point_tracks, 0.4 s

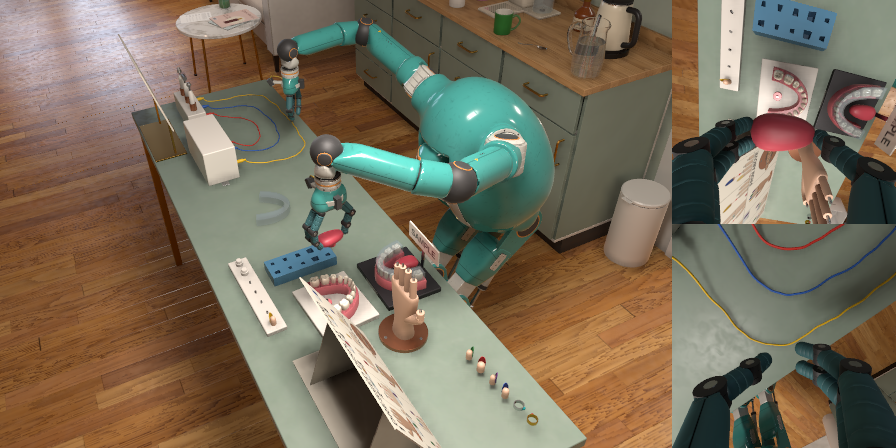R -149 -386 2210, 4 77 63, 18 -63 76, 25, tips 0 -22 146, 12 20 147, -12 20 147. L -12 27 1506, 4 78 62, 82 -38 43, 63, tips 0 40 145, 12 -41 147, -12 -39 147. Base. Camera 2039, -4 -77 -63
0: (289.8, 81.2, 2.134)
1: (291.1, 115.8, 2.193)
2: (294.0, 109.4, 2.227)
3: (0.000, -0.022, 0.146)
4: (0.012, 0.020, 0.147)
5: (-0.012, 0.020, 0.147)
10: (327.8, 193.3, 1.431)
11: (344.0, 227.5, 1.524)
12: (315.6, 241.0, 1.488)
13: (0.000, 0.040, 0.145)
14: (0.012, -0.041, 0.147)
15: (-0.012, -0.039, 0.147)
base: (0.000, 0.000, 0.000)

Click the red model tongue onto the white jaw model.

0: (289.8, 81.2, 2.133)
1: (291.1, 115.8, 2.192)
2: (294.0, 109.4, 2.226)
4: (0.012, 0.019, 0.147)
5: (-0.012, 0.021, 0.147)
10: (327.9, 193.4, 1.431)
11: (341.6, 228.8, 1.520)
12: (318.3, 239.8, 1.491)
13: (0.000, 0.008, 0.136)
14: (0.012, -0.015, 0.142)
15: (-0.012, -0.015, 0.142)
base: (-0.013, -0.048, -0.034)
